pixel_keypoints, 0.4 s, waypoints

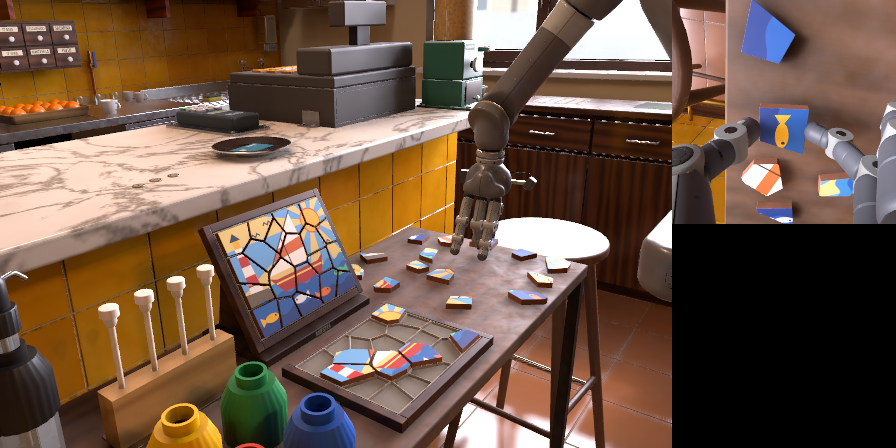R 345 29 1335, 2 94 33, -54 29 -79, 43, tips 0 -35 175, 30 104 173, 0 31 177, -30 108 170. Base. Camera 517, -3 -94 -33

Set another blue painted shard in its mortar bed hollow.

R645437461647510456637518466t500504499i500505497m500494499r500501499
